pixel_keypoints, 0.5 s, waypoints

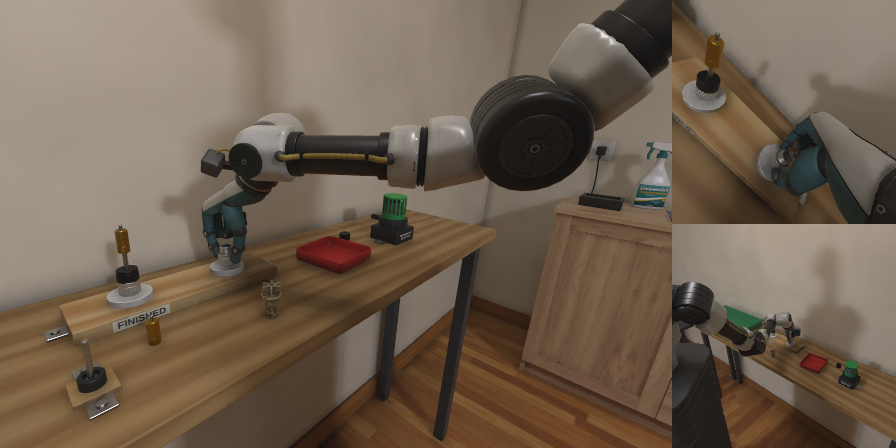R -192 51 566, -5 96 28, -86 -18 48, 15, tips 14 26 124, 15 68 125, 6 44 70, -10 42 62, -21 41 56. Base. Camera 1068, 4 -96 -28

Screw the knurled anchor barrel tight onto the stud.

R386440500395544505385540495t486510500i515491500m500500499r500500500l500500500 B500500500
